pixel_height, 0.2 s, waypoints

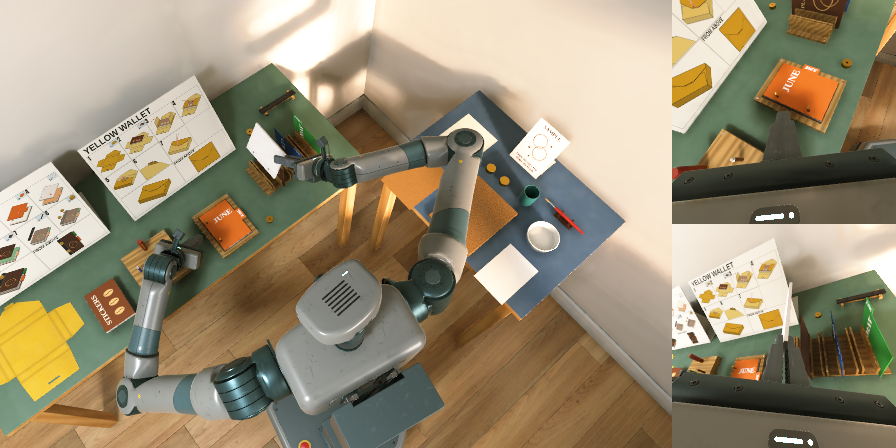R -132 1425 815, -74 50 45, 67 49 56, 5. L -385 1547 594, 17 76 62, 96 1 -27, 0. Base. Camera 1628, 3 92 39, 100 -3 0

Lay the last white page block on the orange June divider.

R268169195485499518495 L197238081 B500500500
